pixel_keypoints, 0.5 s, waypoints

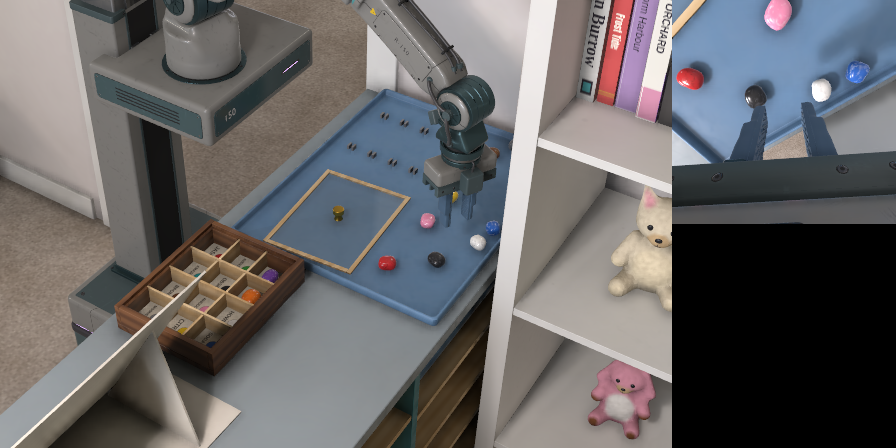R 199 -15 1854, 0 76 65, 88 -31 35, 31. Base. Camera 1291, 0 -76 -65

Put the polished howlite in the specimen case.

R648402514631495512655478514 B500500500
